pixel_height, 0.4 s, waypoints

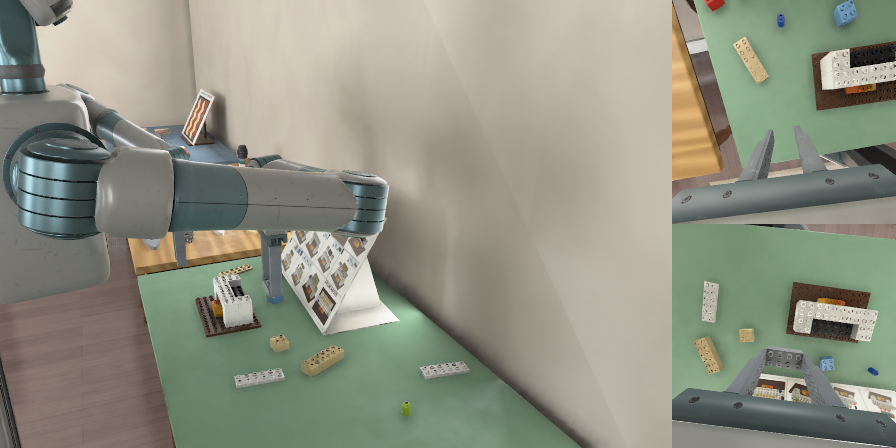R -148 564 1178, 0 100 0, -34 0 94, 62. L -409 586 1374, 0 100 0, 36 0 -93, 37. Base. Camera 675, 0 34 94, 100 0 0

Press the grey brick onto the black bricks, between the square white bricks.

R239267119501499500490 L180257089500501500500 B500500500
